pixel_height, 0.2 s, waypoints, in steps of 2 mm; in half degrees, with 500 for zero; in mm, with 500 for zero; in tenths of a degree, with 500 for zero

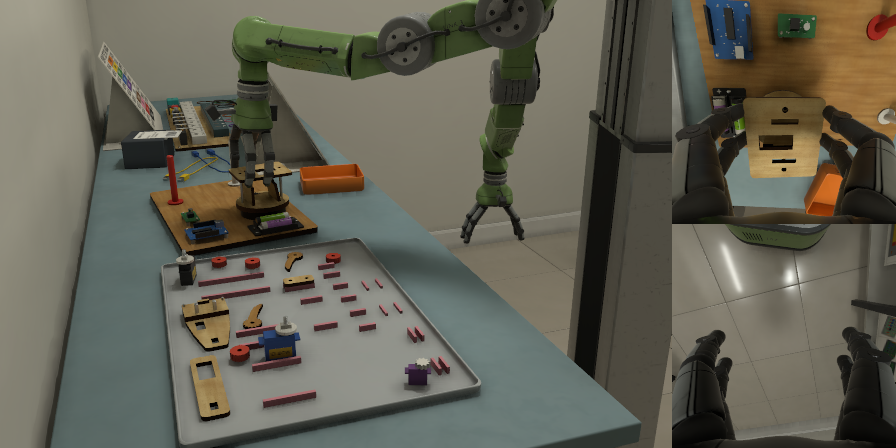R 399 713 1733, 0 100 0, -100 0 -7, 126, tips 18 -74 147, 18 74 147, -18 74 147, -18 -74 147. L -183 389 1314, -10 99 1, -39 -5 92, 83, tips 19 50 146, 18 -49 146, -18 -47 147, -18 50 146. Base. Camera 1314, -1 36 93, 100 3 0

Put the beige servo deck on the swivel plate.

R491234300t500500500i500500500m500500500r500500500 L250172461501500499485t500485499i500522499m500521499r500476498 B500500500
